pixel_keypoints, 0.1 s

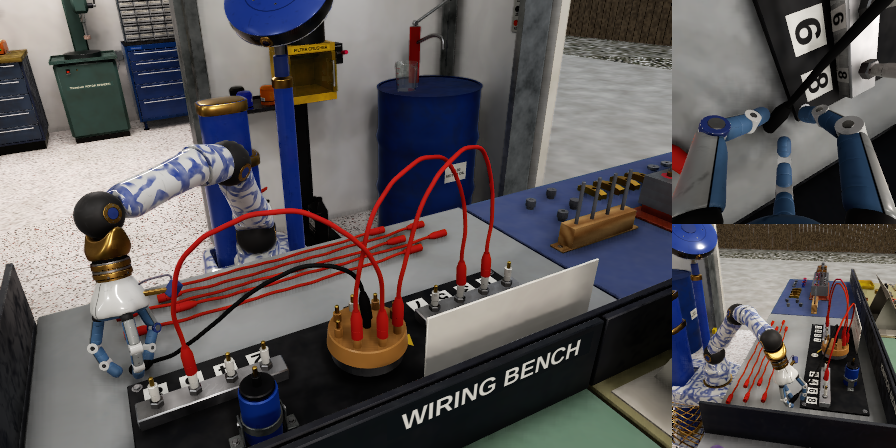R -332 231 826, 16 98 13, -43 19 -88, 39, tips 0 -27 146, 24 14 147, -24 14 147. Base. Camera 592, -4 -89 -45

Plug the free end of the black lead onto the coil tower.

R283604500311698498285719503t500501500i498499500m502499500 B500500500
